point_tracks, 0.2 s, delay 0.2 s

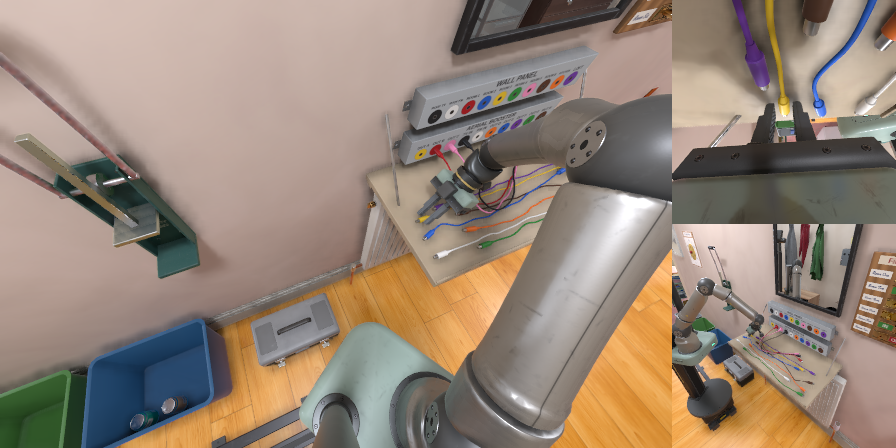R 245 -22 690, -52 62 58, 40 78 -48, 21. Camera 1476, 0 -52 -85
0: (460.5, 183.5, 0.620)
1: (420.5, 209.2, 0.699)
2: (429.2, 220.8, 0.680)

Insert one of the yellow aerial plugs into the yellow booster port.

0: (459.6, 185.0, 0.624)
1: (422.1, 213.1, 0.699)
2: (426.4, 218.9, 0.689)
